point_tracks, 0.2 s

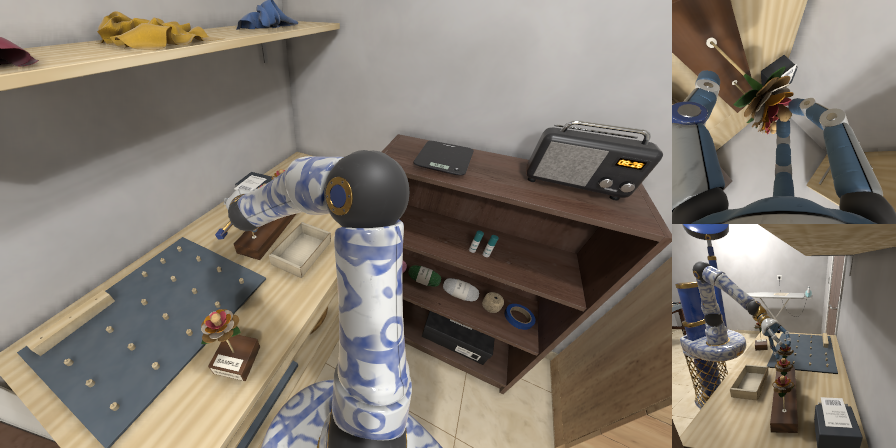R -267 -60 792, -34 -15 93, -29 -92 -25, 60, tips 0 -82 146, 14 7 149, -14 7 148. Base. Camera 1503, 0 -76 -65
0: (244.5, 206.1, 0.680)
1: (248.2, 215.0, 0.802)
2: (238.0, 189.1, 0.782)
3: (0.000, -0.082, 0.146)
4: (0.014, 0.007, 0.149)
5: (-0.014, 0.007, 0.148)
base: (0.000, 0.000, 0.000)

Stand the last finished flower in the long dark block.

0: (246.3, 208.2, 0.682)
1: (248.9, 214.5, 0.802)
2: (240.6, 193.4, 0.785)
4: (0.011, 0.006, 0.148)
5: (-0.010, 0.007, 0.147)
